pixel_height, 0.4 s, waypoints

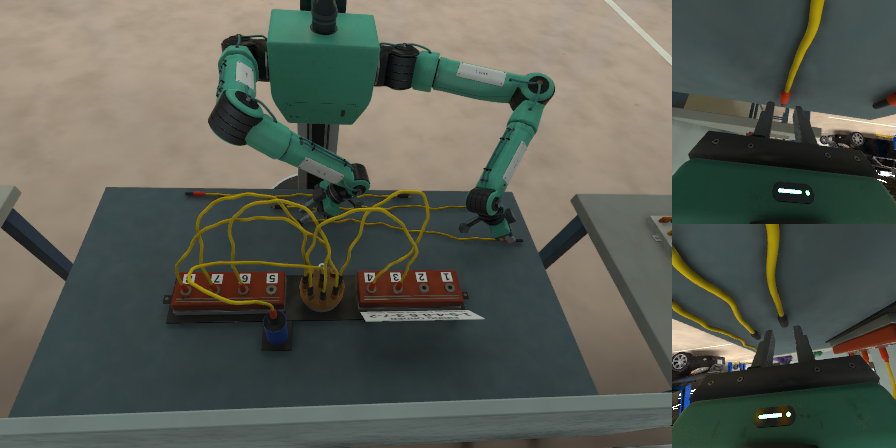R -35 904 671, -70 70 -12, 16 -1 -99, 28. L 612 904 630, 70 71 -2, 2 1 100, 28. Base. Camera 945, 6 81 58, 100 -7 0

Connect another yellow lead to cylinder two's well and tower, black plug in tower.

R299219017500500499500 L509237016499500500500 B500500500
